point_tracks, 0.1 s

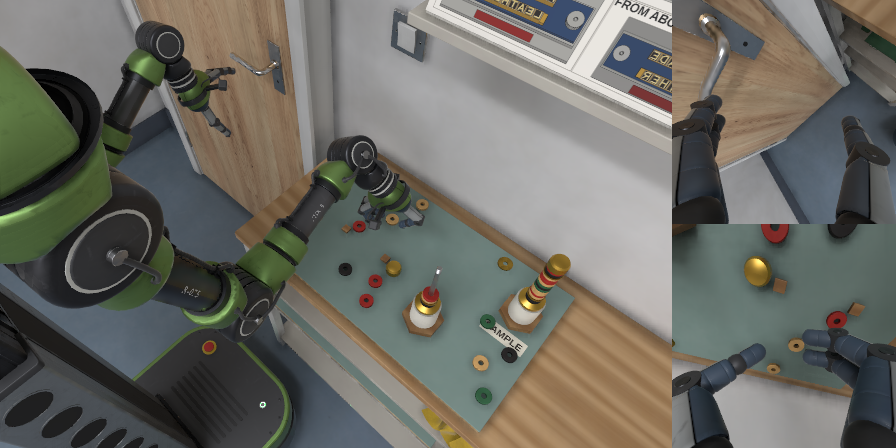R 124 -1 1050, 13 49 86, -92 -26 29, 36, tips 0 -27 129, 12 26 131, -12 26 131. L -268 -300 1141, 38 -3 92, -2 100 4, 126, tips 0 75 145, 12 -74 147, -12 -74 147. Base. Camera 1775, -2 -56 -83
0: (388.5, 193.6, 0.946)
1: (402.0, 225.7, 1.042)
2: (378.5, 219.2, 1.058)
3: (0.000, -0.027, 0.129)
4: (0.012, 0.026, 0.131)
5: (-0.012, 0.026, 0.131)
10: (192.9, 89.1, 1.031)
11: (225.0, 130.7, 1.144)
12: (225.7, 70.4, 1.138)
13: (0.000, 0.075, 0.145)
14: (0.012, -0.074, 0.147)
15: (-0.012, -0.074, 0.147)
base: (0.000, 0.000, 0.000)

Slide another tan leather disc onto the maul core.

0: (394.6, 175.5, 0.997)
1: (404.6, 210.6, 1.090)
2: (381.5, 205.1, 1.104)
4: (0.012, 0.026, 0.130)
10: (192.9, 89.0, 1.031)
11: (225.1, 130.6, 1.145)
12: (225.8, 70.4, 1.139)
